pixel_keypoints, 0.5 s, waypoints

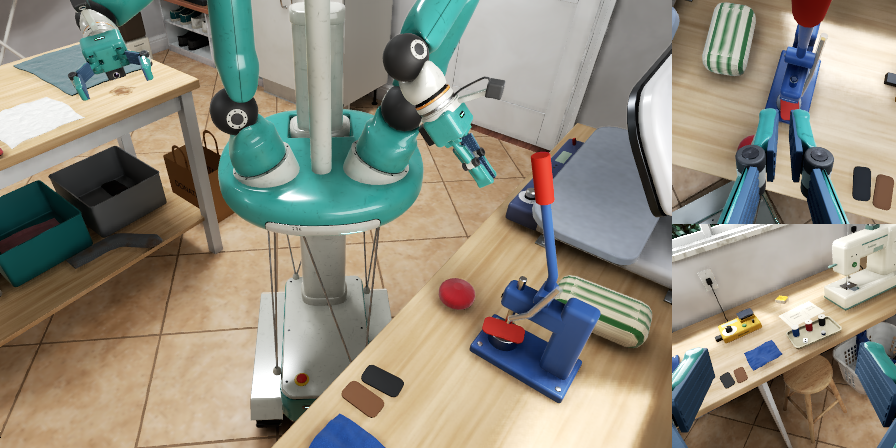R -368 -234 837, 42 70 -58, -90 37 -21, 96. L 249 -83 838, 60 76 24, -45 57 -69, 8. Camera 858, 0 -77 -64

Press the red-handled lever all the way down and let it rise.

R270238500 L638266406678369411681359406
